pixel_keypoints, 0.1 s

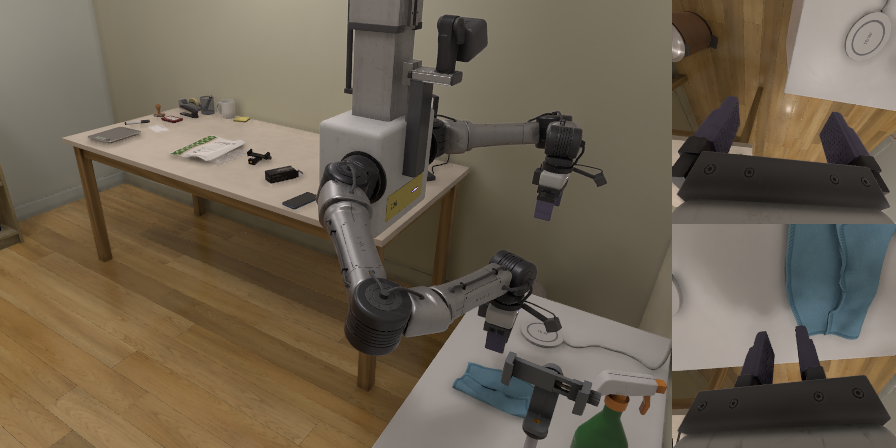R 347 251 1089, -2 89 46, -49 39 -78, 28. L 538 -43 1284, -2 89 46, -55 37 -75, 94. Base. Camera 840, 2 -89 -46

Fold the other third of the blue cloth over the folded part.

R671609498664668498658687498 L720407500
